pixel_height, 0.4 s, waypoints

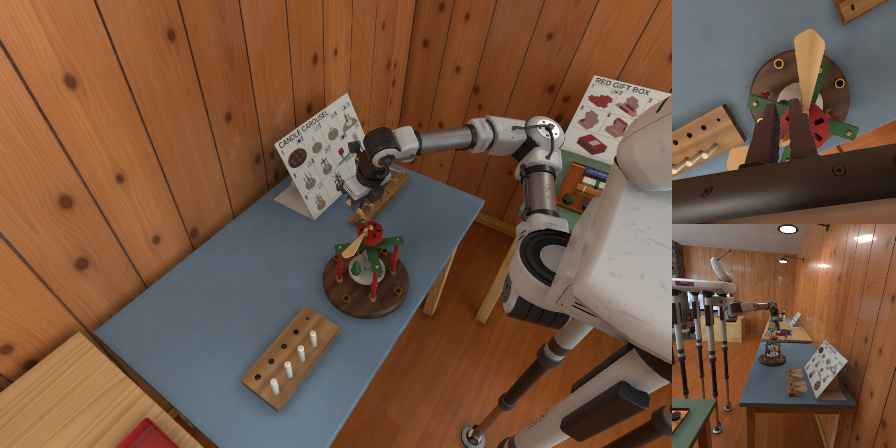R 58 685 730, -18 96 23, 77 -1 64, 11. Base. Camera 990, 0 72 70, 100 0 0

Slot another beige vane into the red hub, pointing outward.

R356204305500500500500 B504486500
